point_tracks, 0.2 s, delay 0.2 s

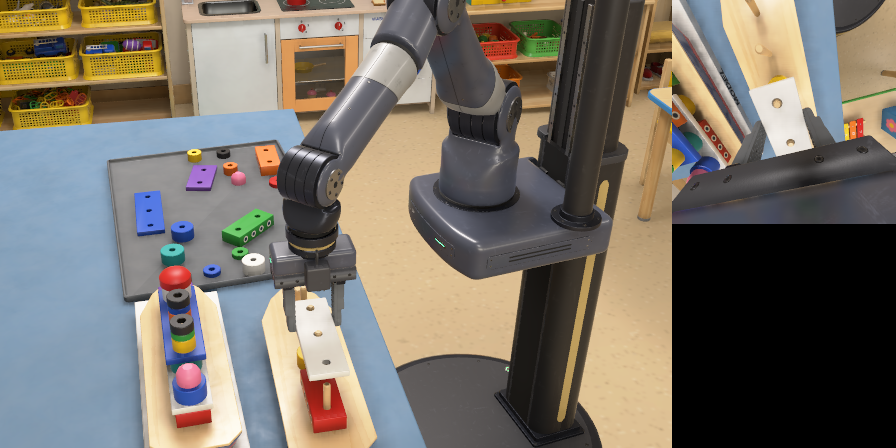R -31 132 1174, 0 86 51, 98 -11 17, 53. Base. Camera 865, 0 -86 -51
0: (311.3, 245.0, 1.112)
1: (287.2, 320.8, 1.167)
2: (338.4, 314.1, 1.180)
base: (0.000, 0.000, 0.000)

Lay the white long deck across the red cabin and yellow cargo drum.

0: (311.8, 263.9, 1.127)
1: (291.8, 337.3, 1.184)
2: (334.9, 331.5, 1.194)
